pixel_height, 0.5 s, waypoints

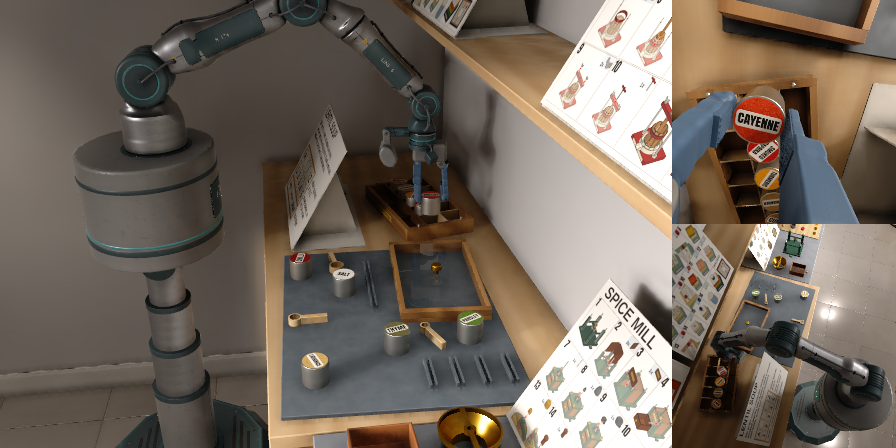R 193 734 1669, -1 100 -1, -100 -1 9, 50. Base. Camera 847, -2 43 90, 100 4 0

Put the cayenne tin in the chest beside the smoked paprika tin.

R423191113501514500490 B500500500
